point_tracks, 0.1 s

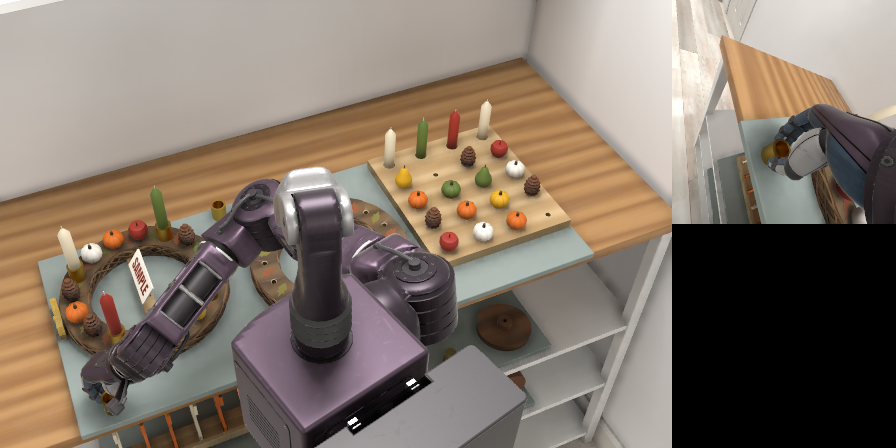R -358 277 1366, 1 70 72, -89 -32 32, 21, tips 13 22 104, 20 55 105, 5 56 104, -8 34 49, -18 33 44. Base. Camera 2074, -1 -69 -72
0: (92.7, 353.2, 1.279)
1: (119.3, 402.6, 1.359)
2: (98.5, 392.7, 1.372)
3: (0.013, 0.022, 0.104)
4: (0.020, 0.055, 0.105)
5: (0.005, 0.056, 0.104)
6: (-0.008, 0.034, 0.049)
7: (-0.018, 0.033, 0.044)
base: (0.000, 0.000, 0.000)

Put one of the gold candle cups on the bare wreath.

0: (92.7, 343.2, 1.266)
1: (115.7, 391.8, 1.348)
2: (102.4, 385.7, 1.356)
3: (0.015, 0.043, 0.097)
4: (0.018, 0.042, 0.101)
5: (0.005, 0.047, 0.101)
6: (-0.008, 0.034, 0.048)
7: (-0.018, 0.034, 0.043)
